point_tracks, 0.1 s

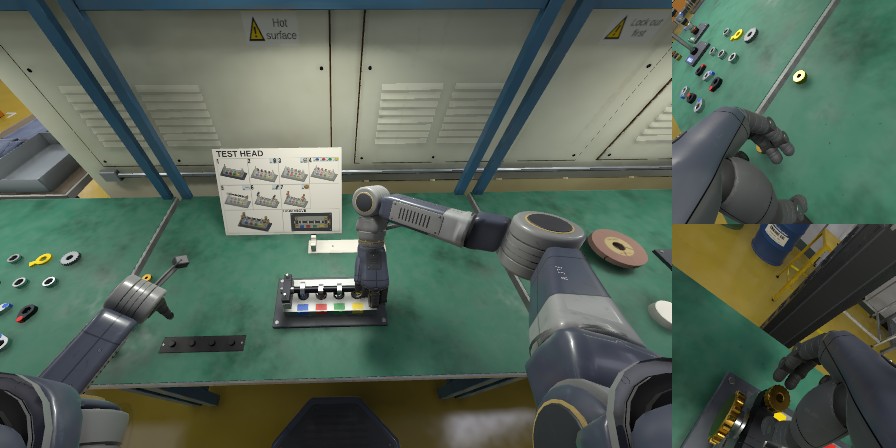R 98 169 631, 0 66 75, 2 75 -66, 36, tips 15 22 125, 24 72 126, 6 72 125, -10 40 66, -22 39 60. L -449 224 638, 1 66 75, 90 32 -29, 40, tips 15 -19 124, 24 -74 125, 7 -74 125, -10 -40 66, -22 -39 59. Base. Camera 711, 0 -66 -75
0: (379.7, 264.5, 0.540)
1: (372.0, 279.6, 0.649)
2: (374.8, 300.0, 0.612)
3: (0.015, 0.022, 0.125)
4: (0.024, 0.072, 0.126)
5: (0.006, 0.072, 0.125)
6: (-0.010, 0.040, 0.066)
7: (-0.022, 0.039, 0.060)
10: (131.6, 288.3, 0.548)
11: (168.8, 314.8, 0.629)
12: (152.5, 305.0, 0.646)
13: (0.015, -0.019, 0.124)
14: (0.024, -0.074, 0.125)
15: (0.007, -0.074, 0.125)
16: (-0.010, -0.040, 0.066)
17: (-0.022, -0.039, 0.059)
base: (0.000, 0.000, 0.000)

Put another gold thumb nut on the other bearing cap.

0: (379.8, 264.4, 0.540)
1: (372.1, 279.4, 0.649)
2: (374.9, 299.9, 0.612)
4: (0.024, 0.072, 0.125)
5: (0.006, 0.072, 0.126)
10: (111.9, 291.9, 0.554)
11: (152.3, 316.2, 0.638)
12: (134.1, 309.0, 0.650)
14: (0.024, -0.075, 0.125)
16: (-0.010, -0.040, 0.065)
17: (-0.021, -0.039, 0.059)
